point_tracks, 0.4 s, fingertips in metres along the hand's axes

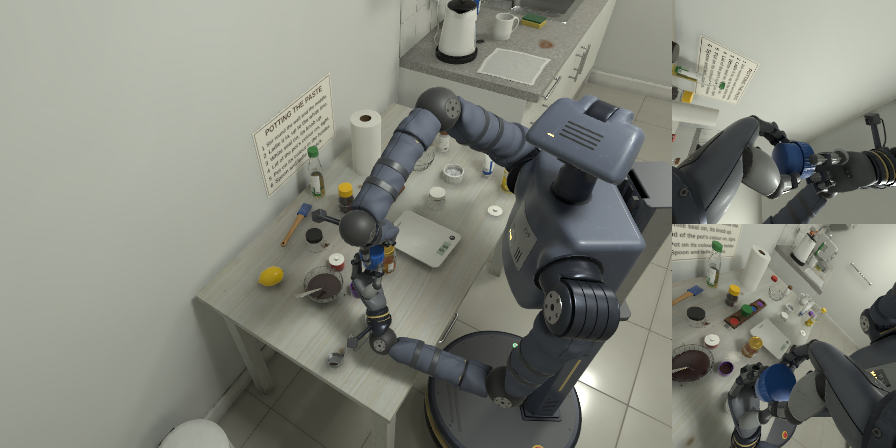R 90 65 1129, 6 68 73, 47 -67 58, 49, tips 14 14 124, 24 79 125, 6 77 125, -10 43 56, -22 41 51. L 89 89 1155, 22 -81 -54, 62 54 -57, 42, tips 17 -18 124, 23 -75 125, 7 -75 126, -10 -43 56, -22 -42 50. Base. Camera 1957, -7 -68 -73
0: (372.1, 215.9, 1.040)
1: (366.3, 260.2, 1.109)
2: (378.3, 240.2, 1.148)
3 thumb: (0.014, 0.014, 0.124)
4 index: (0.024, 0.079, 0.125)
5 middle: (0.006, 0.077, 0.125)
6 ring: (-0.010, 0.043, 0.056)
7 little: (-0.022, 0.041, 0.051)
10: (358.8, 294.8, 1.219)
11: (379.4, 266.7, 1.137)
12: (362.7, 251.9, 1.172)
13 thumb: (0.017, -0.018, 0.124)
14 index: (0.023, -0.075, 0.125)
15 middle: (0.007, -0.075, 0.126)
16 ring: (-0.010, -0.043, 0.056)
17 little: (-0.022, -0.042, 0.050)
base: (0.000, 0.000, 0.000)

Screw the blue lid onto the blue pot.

0: (371.6, 216.0, 1.041)
1: (365.7, 261.1, 1.108)
2: (378.6, 239.8, 1.150)
3 thumb: (0.014, 0.011, 0.124)
4 index: (0.024, 0.081, 0.125)
5 middle: (0.006, 0.080, 0.125)
7 little: (-0.021, 0.041, 0.052)
10: (359.1, 294.8, 1.218)
11: (377.9, 264.9, 1.141)
12: (365.2, 253.7, 1.167)
13 thumb: (0.013, -0.051, 0.114)
14 index: (0.022, -0.056, 0.120)
15 middle: (0.006, -0.058, 0.119)
16 ring: (-0.010, -0.044, 0.056)
